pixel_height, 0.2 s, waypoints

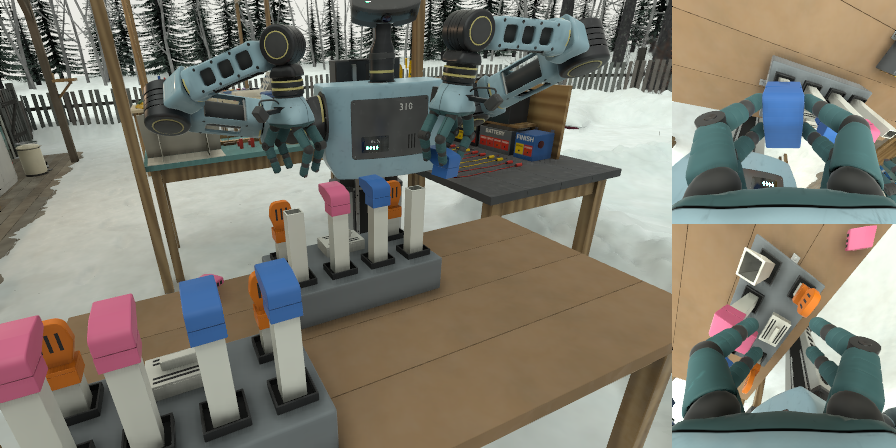R -89 205 769, 2 100 0, -83 1 56, 52, tips 19 -34 131, 19 34 131, -19 34 131, -19 -34 131. L 202 195 767, -13 99 2, -75 -9 -65, 34, tips 19 24 130, 19 -26 131, -19 -26 131, -19 24 131. Base. Camera 505, -2 40 92, 100 4 0

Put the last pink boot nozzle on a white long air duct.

R264183265501549501501t500500500i500500500m500500500r500500500 L423150312502525503485t500480492i500531486m500532486r500469487
